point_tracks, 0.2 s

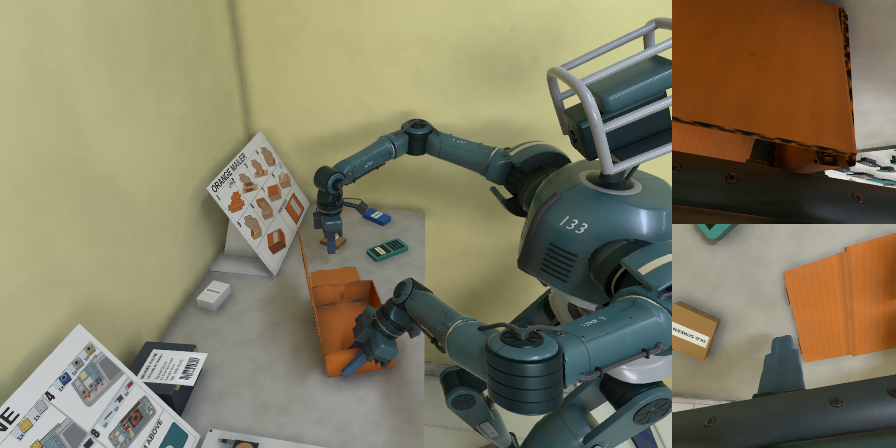R -13 68 1171, 2 85 53, 15 52 -84, 0. L 23 293 884, -60 73 34, 17 53 -83, 15. Base. Camera 742, -2 -85 -53
0: (329.1, 210.0, 1.107)
1: (329.8, 245.8, 1.179)
2: (330.8, 250.0, 1.162)
10: (382.8, 326.8, 0.843)
11: (347.7, 371.3, 0.869)
12: (344.4, 357.7, 0.898)
base: (0.000, 0.000, 0.000)

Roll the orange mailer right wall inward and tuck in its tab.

0: (328.5, 211.0, 1.110)
1: (329.1, 246.5, 1.182)
2: (330.4, 250.7, 1.165)
10: (383.3, 332.0, 0.850)
11: (347.6, 375.9, 0.874)
12: (344.3, 362.3, 0.903)
